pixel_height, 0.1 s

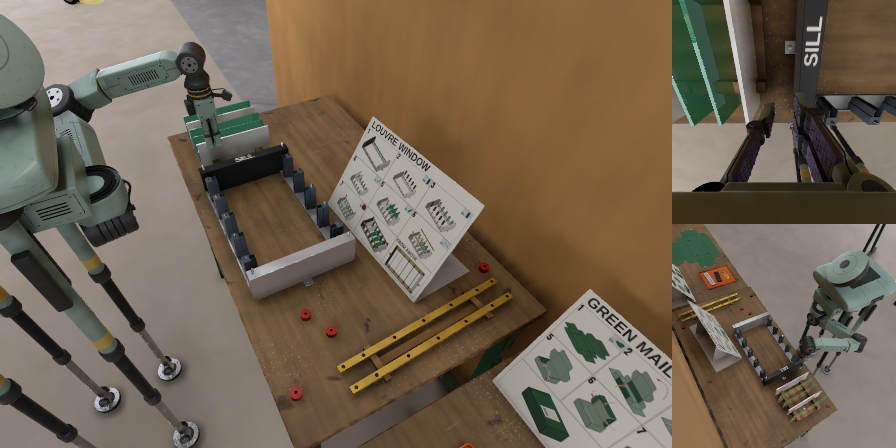R -375 714 1036, 1 100 -1, 46 -1 -89, 24. Base. Camera 871, 0 72 69, 100 0 0

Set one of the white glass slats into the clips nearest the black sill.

R216125162501500500500 B500500500
